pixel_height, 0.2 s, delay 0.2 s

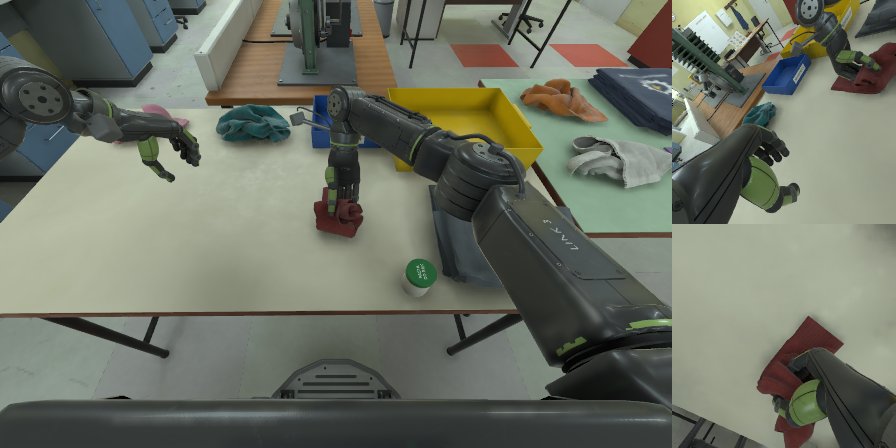R -8 463 369, -10 44 -89, 4 90 44, 13, tips 16 36 123, 21 64 124, 4 64 124, -13 62 122, -28 63 109. L -311 362 401, -1 100 0, -53 0 -85, 40, tips 15 -20 124, 21 -74 125, 4 -74 125, -13 -75 122, -27 -77 109. Base. Head 0 54. Camera 515, 0 81 59, 100 0 0

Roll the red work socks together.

R331210051504500500513t499488501i500505501m500506501r500508500l500509500 L180167152500500500501t500500500i500500500m500500500r500500500l500500500 B500500500
